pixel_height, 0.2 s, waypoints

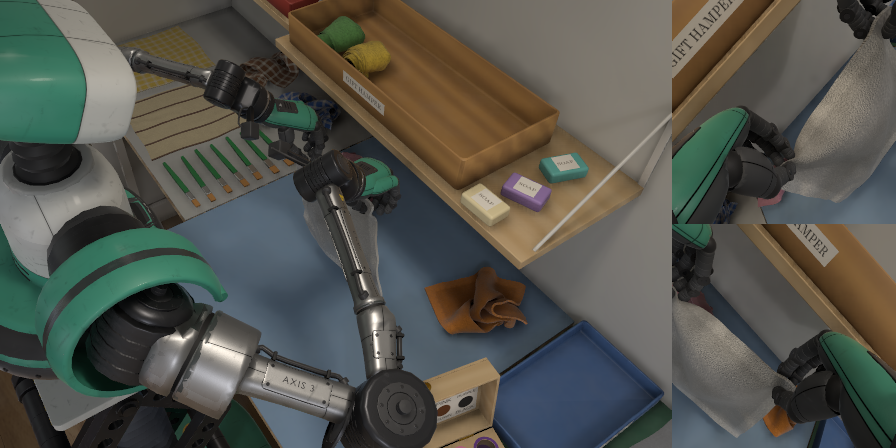R 56 792 748, 9 99 11, 60 -14 78, 0, tips 15 42 123, 21 57 125, 4 56 124, -13 53 121, -27 54 109. L -47 821 898, 14 99 3, -95 14 -26, 1, tips 16 -43 122, 21 -59 125, 4 -58 124, -12 -54 122, -27 -56 109. Base. Camera 1092, 1 75 67, 100 -1 0

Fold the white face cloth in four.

R363210287500500501500t501510496i499492497m500499499r500501500l500501500 L305162257500500500499t501490496i500509497m500503499r500500500l500499500 B500500500
